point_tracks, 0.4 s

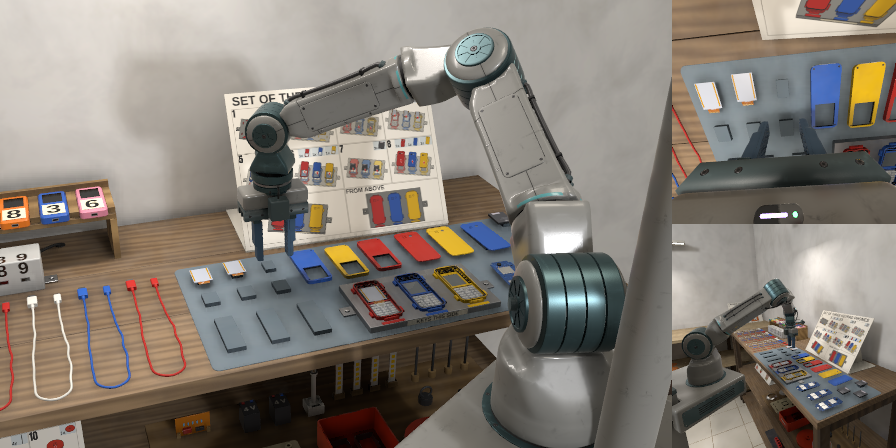R -107 45 1376, -1 89 45, 94 -15 32, 42. Base. Camera 716, 2 -90 -44
0: (271.4, 185.8, 1.322)
1: (255.8, 252.0, 1.366)
2: (290.4, 246.3, 1.386)
base: (0.000, 0.000, 0.000)

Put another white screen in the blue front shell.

0: (233.0, 185.9, 1.349)
1: (218.7, 250.6, 1.394)
2: (253.2, 245.1, 1.414)
